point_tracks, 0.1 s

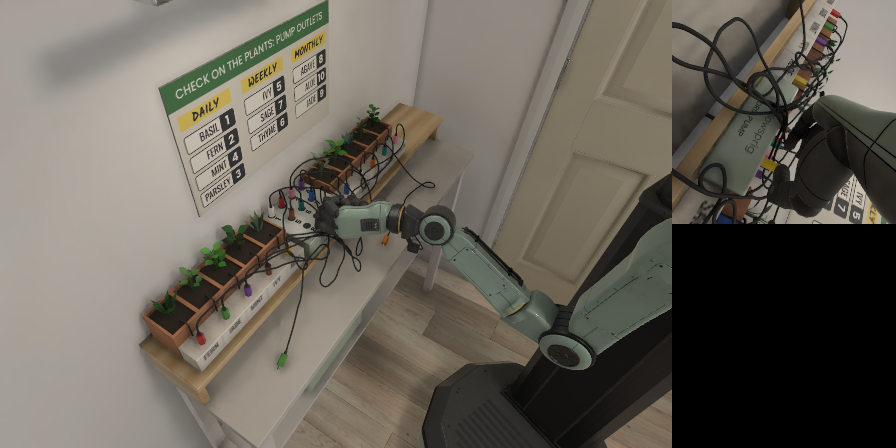R -13 -47 1029, -53 -48 70, -84 38 -38, 13, tips 22 34 129, 23 79 130, 8 53 89, -13 48 80. Base. Camera 884, 0 -70 -72
0: (358.3, 228.0, 0.945)
1: (335.4, 200.7, 1.035)
2: (323.7, 205.6, 1.022)
3: (0.022, 0.034, 0.129)
4: (0.023, 0.079, 0.130)
5: (0.008, 0.053, 0.089)
6: (-0.013, 0.048, 0.080)
base: (0.000, 0.000, 0.000)

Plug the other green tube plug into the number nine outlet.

0: (359.3, 228.4, 0.942)
1: (336.3, 200.9, 1.032)
2: (324.4, 205.9, 1.019)
3: (0.022, 0.035, 0.129)
5: (0.008, 0.053, 0.090)
